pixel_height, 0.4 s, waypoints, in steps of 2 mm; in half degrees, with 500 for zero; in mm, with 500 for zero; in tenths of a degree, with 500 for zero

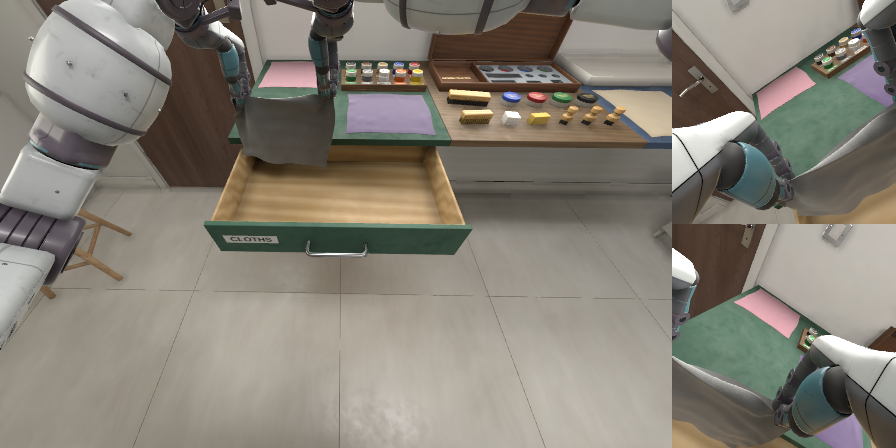R -25 265 613, -1 100 -1, 1 1 100, 0, tips 20 49 154, 30 62 155, 3 60 153. L -230 283 610, 0 100 -2, -2 -2 -100, 0, tips 21 -51 154, 31 -66 155, 3 -61 155. Base. Camera 1221, 0 79 62, 100 0 0

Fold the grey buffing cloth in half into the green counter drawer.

R325076482500500500500t506540481i498475488m503490494 L245089468500500500500t505459480i497527487m504513493 B500500500
